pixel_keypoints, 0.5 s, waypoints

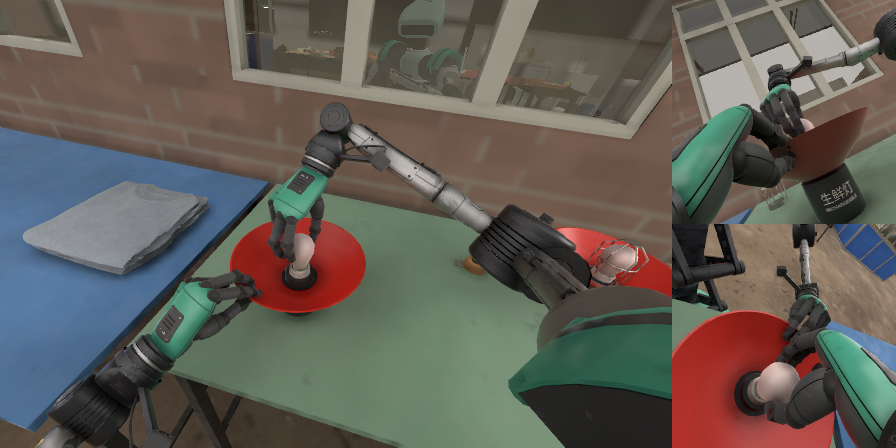R -66 39 496, -8 81 59, -63 42 -66, 47, tips 15 16 125, 24 77 126, 7 78 126, -10 40 66, -21 39 59. L -142 117 450, 57 -7 82, -26 93 26, 0, tips 15 -42 123, 24 -51 125, 6 -54 124, -10 -43 56, -22 -42 51. Base. Head -32 28. Camera 489, 9 -80 -59

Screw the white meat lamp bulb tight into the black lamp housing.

R465445500476525481451537522t503532492i498483497m499483494r500500496l500500497 L339643500413611500415595500t508464478i492526485m498523484r500500500l500500500 B500500500 E500500
